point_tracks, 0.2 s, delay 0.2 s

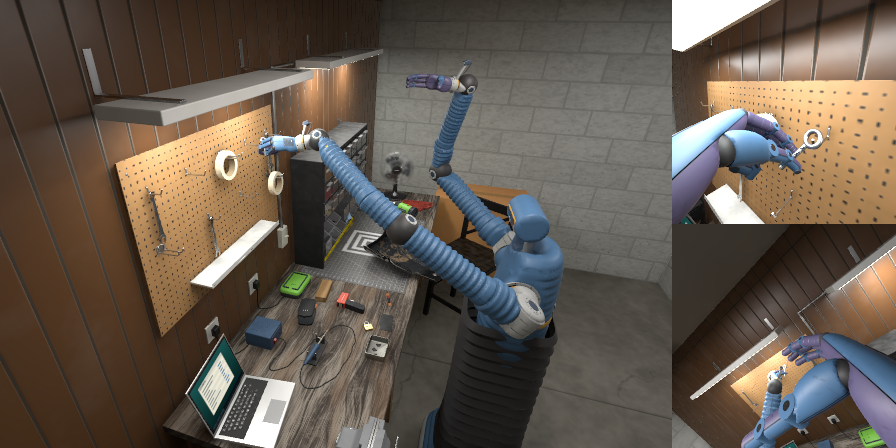R 354 -565 1562, -63 40 -67, -77 -39 50, 116, tips 15 -27 139, 23 111 142, 6 111 142, -11 112 137. L -288 -298 1589, -71 24 66, 69 6 72, 4, tips 14 -34 144, 23 -53 142, 6 -52 142, -9 -36 58. Camera 1331, 1 -89 -46
0: (436.4, 78.4, 1.642)
1: (438.2, 86.5, 1.528)
2: (408.2, 79.3, 1.596)
3: (0.015, -0.027, 0.139)
4: (0.023, 0.111, 0.142)
5: (0.006, 0.111, 0.142)
6: (-0.011, 0.112, 0.137)
10: (282.9, 139.0, 1.509)
11: (267.1, 151.0, 1.597)
12: (262.4, 149.8, 1.580)
13: (0.014, -0.034, 0.144)
14: (0.023, -0.053, 0.142)
15: (0.006, -0.052, 0.142)
16: (-0.009, -0.036, 0.058)

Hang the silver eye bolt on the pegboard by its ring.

0: (436.4, 78.3, 1.641)
1: (438.2, 86.5, 1.528)
2: (408.2, 79.3, 1.595)
10: (281.9, 141.7, 1.515)
11: (265.9, 153.3, 1.602)
12: (261.9, 152.4, 1.588)
13: (0.015, -0.046, 0.143)
14: (0.022, -0.045, 0.139)
15: (0.006, -0.045, 0.139)
16: (-0.009, -0.035, 0.058)
